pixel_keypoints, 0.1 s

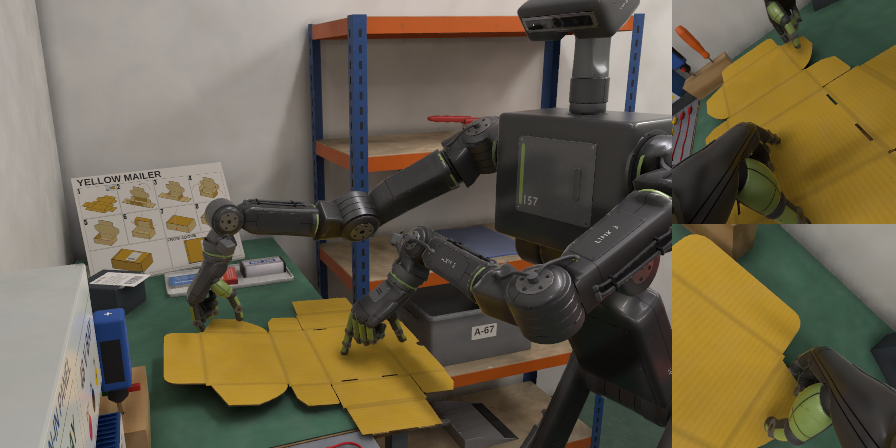R -231 204 1226, 40 85 35, -88 47 -12, 34, tips 15 13 124, 15 81 125, 6 44 74, -10 40 66, -21 39 60. L 73 232 1166, 7 91 41, 96 -17 23, 72, tips 15 13 123, 15 -106 123, 6 -43 74, -10 -40 66, -21 -39 60. Base. Camera 556, -3 -96 -27

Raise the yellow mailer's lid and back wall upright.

R359575500398638500376655500t500500500i500499500m499500500r500500500l501500500 L533605502557675501516691503t500500500i500500500m500500500r499500500l500500500 B500500500
